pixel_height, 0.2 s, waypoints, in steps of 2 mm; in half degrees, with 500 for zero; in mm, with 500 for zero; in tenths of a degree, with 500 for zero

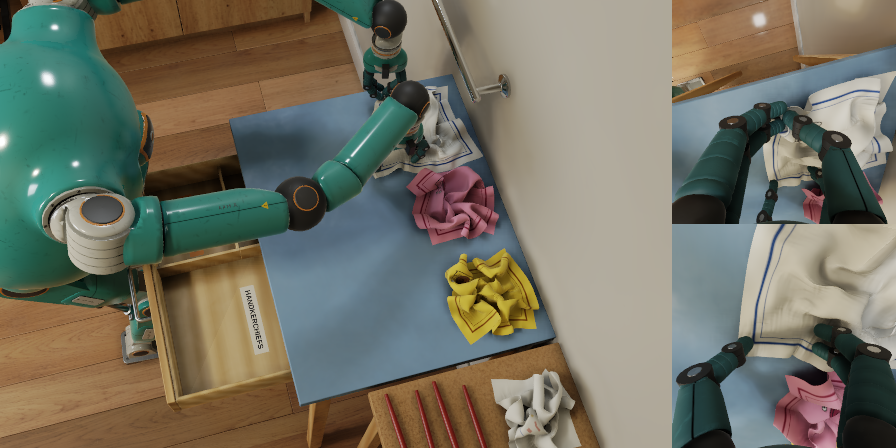R 196 1403 779, 1 100 1, 91 -1 40, 66, tips 0 -43 145, 12 40 147, -12 40 147. L 170 1373 935, 6 100 -1, 100 -6 -3, 0, tips 0 7 147, 12 -5 147, -12 -5 148. Base. Camera 2180, 4 91 41, 100 -5 0

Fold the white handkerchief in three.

R393160387501500499515t500494500i500509500m500510500 L382089403501501502500t500487494i500509496m500510495 B500500500
